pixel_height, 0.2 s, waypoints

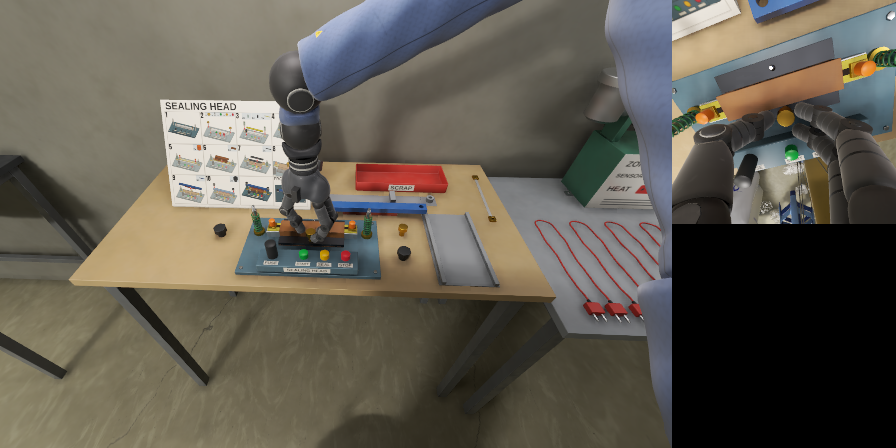R -68 509 515, -1 100 0, 92 0 -39, 24, tips 0 -24 177, 15 23 178, -15 22 178. Base. Head -4 43. Camera 573, 0 69 72, 100 0 0

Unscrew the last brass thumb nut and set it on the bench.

R309228063500550499499t500500500i500500500m500500500 B500500500
